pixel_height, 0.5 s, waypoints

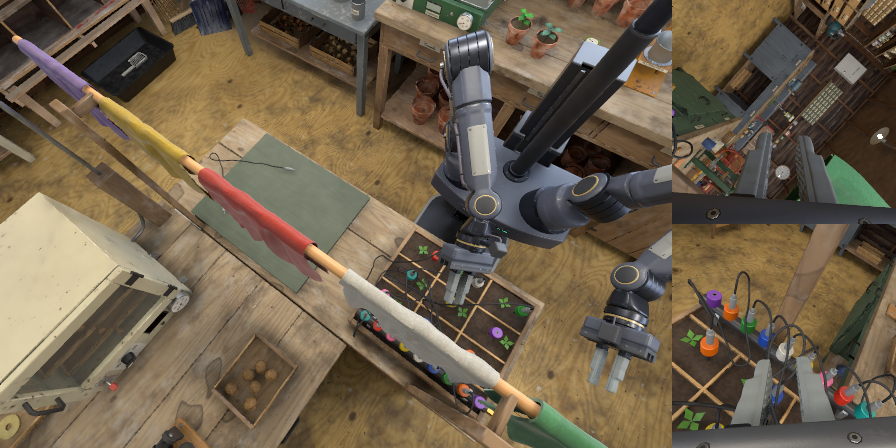R 236 755 117, -24 51 -82, -92 -39 3, 20. L 506 744 -57, -44 20 -87, 45 -79 -41, 20. Base. Camera 1018, -5 92 38, 100 5 0

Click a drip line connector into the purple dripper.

R413265265518464573500 L602381274500500500501 B500500500
